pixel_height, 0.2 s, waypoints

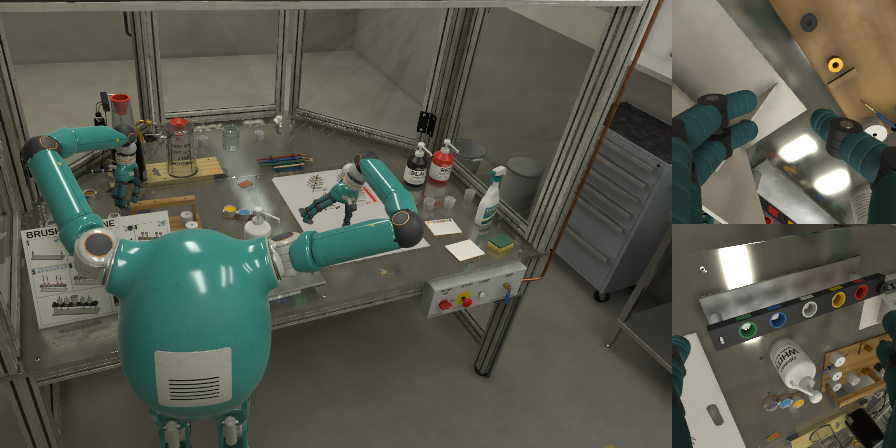R 76 991 1391, -41 91 -2, -85 -39 -34, 126, tips 0 -75 146, 12 74 147, -12 74 147. L -568 1084 1529, 0 99 -11, 33 10 94, 36, tips 0 27 145, 12 -26 147, -12 -26 147. Base. Camera 1334, 6 58 81, 99 -11 0

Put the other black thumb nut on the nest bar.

R325220343t500500500i500500500m500500500 L126202239503482501500t500499500i500500500m500500500 B500500500
